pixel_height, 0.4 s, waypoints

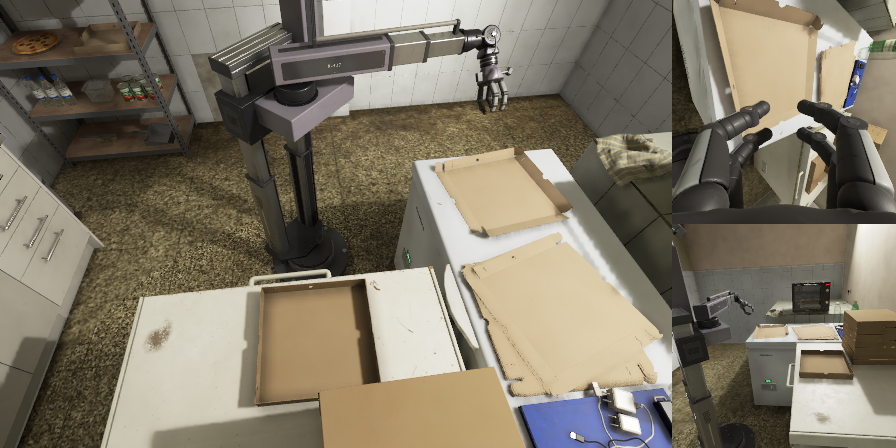R 569 760 1108, 16 74 -65, 18 -67 -72, 30, tips 18 -23 146, 18 23 146, -18 23 146, -18 -23 147. Camera 990, -2 80 61, 100 2 0

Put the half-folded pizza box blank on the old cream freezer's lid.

R483131126500500500501t500500500i500501501m500501501r500499500
